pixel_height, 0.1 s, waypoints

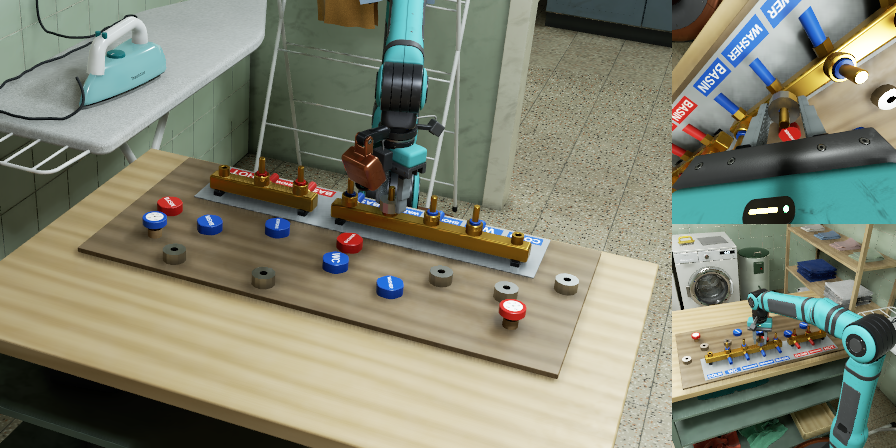R 155 923 1776, 0 100 0, 69 0 -72, 39. Base. Camera 1004, 3 48 88, 100 -6 0

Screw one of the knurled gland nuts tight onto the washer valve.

R390200081500587500462 B500500500
